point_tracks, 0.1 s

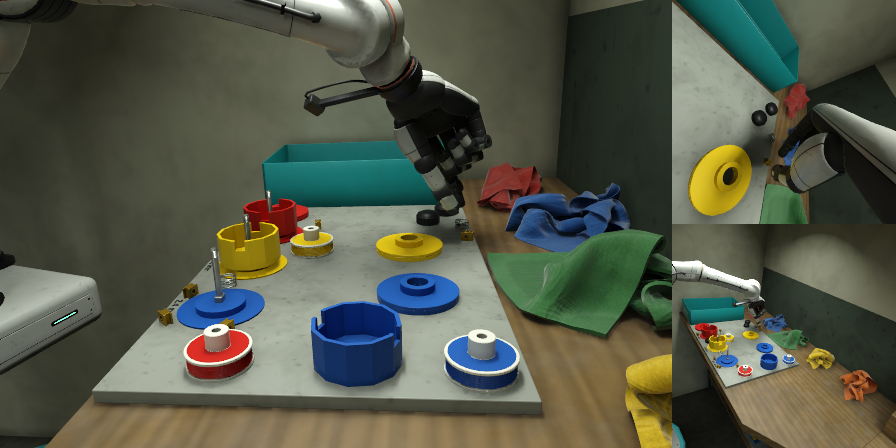R 177 -39 791, 40 91 10, 44 -29 85, 6, tips 21 47 177, 22 86 178, 9 62 105, -14 57 94, -30 56 85. Base. Camera 1095, -5 -95 -30
0: (421.7, 123.1, 0.779)
1: (450.2, 199.2, 0.780)
2: (454.5, 195.0, 0.802)
3: (0.021, 0.047, 0.177)
4: (0.022, 0.086, 0.178)
5: (0.009, 0.062, 0.105)
6: (-0.014, 0.057, 0.094)
7: (-0.030, 0.056, 0.085)
base: (0.000, 0.000, 0.000)

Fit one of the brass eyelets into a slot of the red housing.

0: (429.2, 131.1, 0.782)
1: (460.9, 205.4, 0.785)
2: (463.4, 200.9, 0.808)
3: (0.022, 0.048, 0.176)
4: (0.022, 0.085, 0.178)
5: (0.009, 0.062, 0.106)
